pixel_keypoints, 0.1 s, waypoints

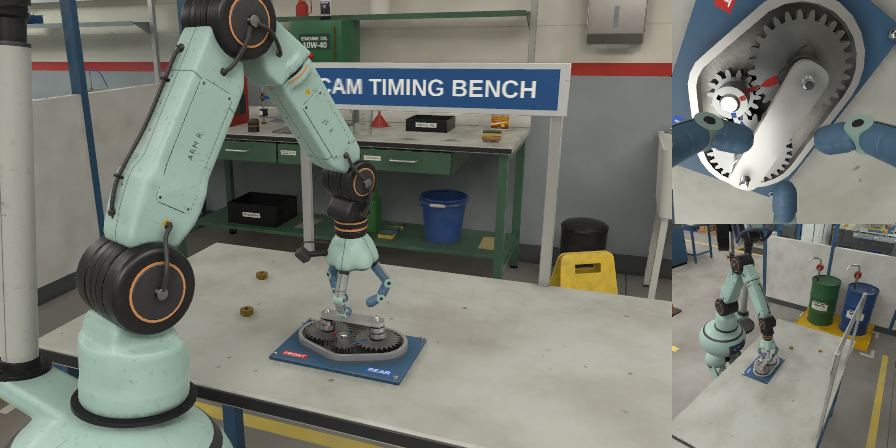R 33 156 1205, 4 94 34, 40 -33 86, 46, tips 0 -31 133, 26 16 133, -26 16 132. Base. Camera 581, -2 -96 -29

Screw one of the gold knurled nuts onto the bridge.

R506517504503619500512594507t500500500i500500500m502501499 B499500500
